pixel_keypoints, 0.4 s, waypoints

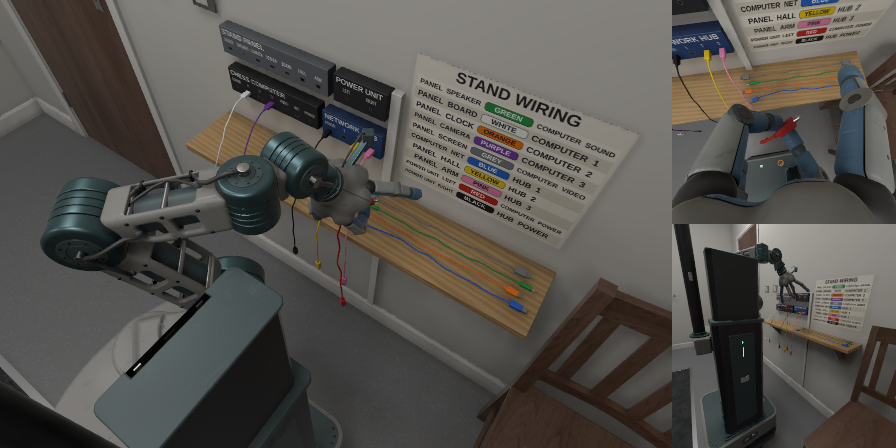R 52 -36 831, 41 16 90, 10 97 -22, 6, tips 0 -15 153, 97 0 156, 0 10 152, -97 0 156. Base. Camera 1693, 0 -61 -80

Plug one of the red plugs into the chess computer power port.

R479322384533340367533359373t500516490i500500500m500478485r499500500 B500500500
